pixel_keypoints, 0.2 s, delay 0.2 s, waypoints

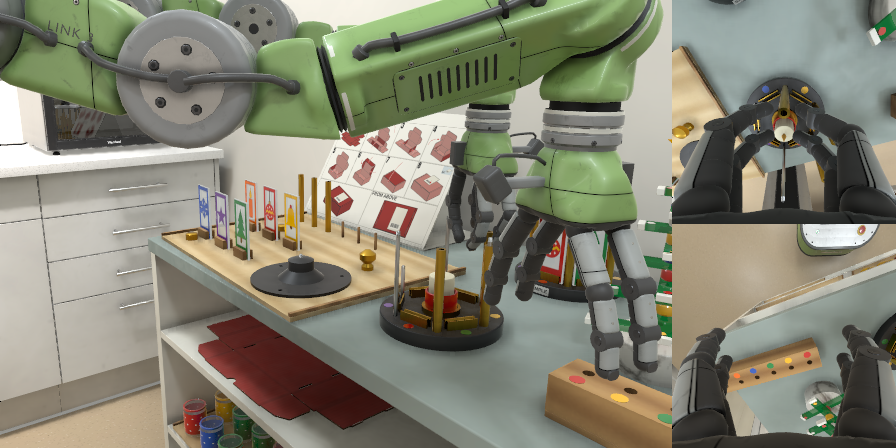R 193 82 508, -1 97 25, -33 -24 91, 126, tips 18 -74 147, 18 74 147, -18 74 147, -18 -74 147. L 201 17 835, -2 96 27, 26 26 -93, 24, tips 18 20 147, 18 -20 147, -18 -19 147, -18 19 146. Base. Camera 353, 1 -97 -25

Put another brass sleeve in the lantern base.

R737436501787697500671597500 L643335498644469496628457501t500499500i500500500m500499500r500501500 B500500500
